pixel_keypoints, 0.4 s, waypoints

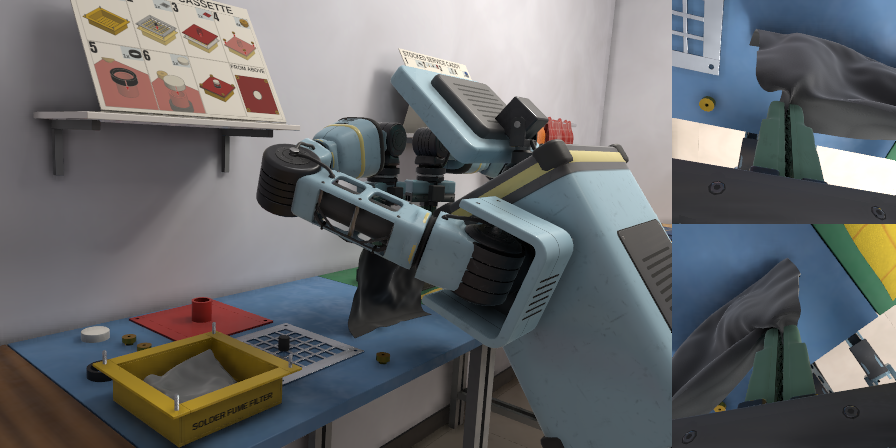R 214 18 1304, -3 99 15, 95 -2 32, 2. L 91 32 1169, -4 99 15, 67 -9 74, 2. Base. Camera 410, 4 -99 -15

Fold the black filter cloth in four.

R583448515577522515582522514 L536451516535533514531535518 B500500500
